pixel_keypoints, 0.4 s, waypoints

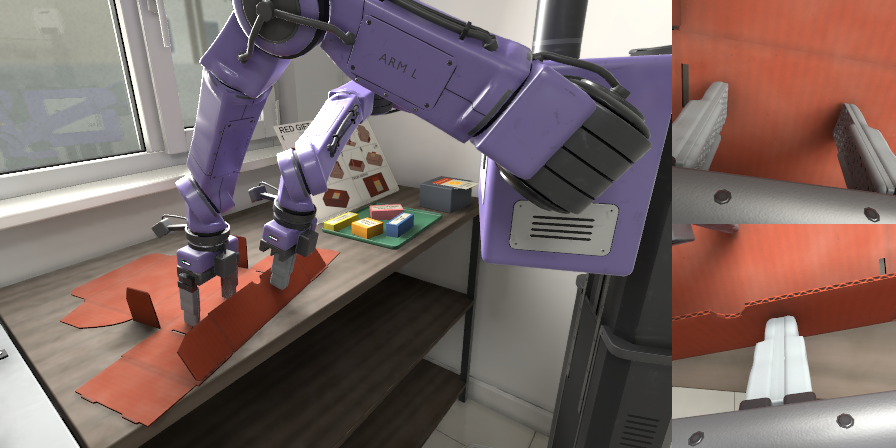R -100 99 703, -23 86 46, 46 -32 83, 0. L -220 143 696, -9 91 41, 46 -33 83, 80. Base. Camera 382, -4 -94 -35

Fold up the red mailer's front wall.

R490490479468583475484575486 L374538505396606507354651501 B500500500
